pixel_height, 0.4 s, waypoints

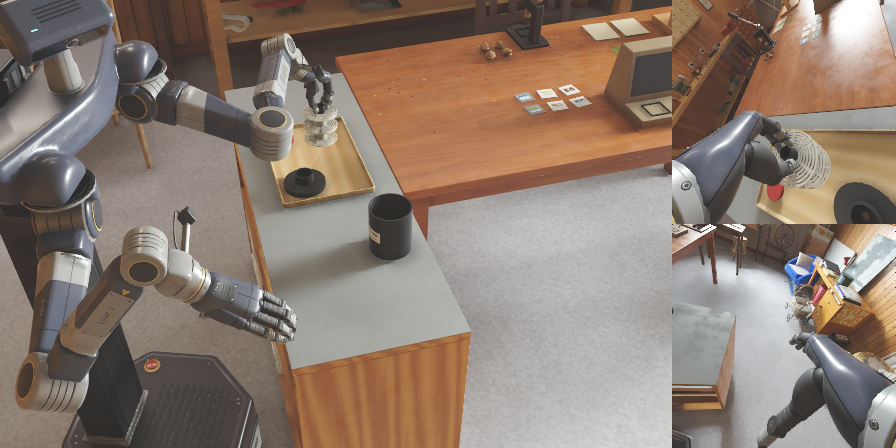R -186 932 867, 5 97 25, 99 -1 -16, 96, tips 15 -28 114, 21 121 114, 4 122 116, -13 122 112, -29 118 92. L -90 1064 1755, 0 100 0, -66 0 -75, 15, tips 15 -31 124, 24 -61 126, 6 -61 124, -10 -41 58, -22 -41 52. Base. Camera 1251, -3 64 77, 100 4 0

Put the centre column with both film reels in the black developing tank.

R280300281525503494500t500514507i500491504m500495502r500499500l500501500 L327096248499509500485t501480493i498513496m500508497r500500499l500500500 B500500500
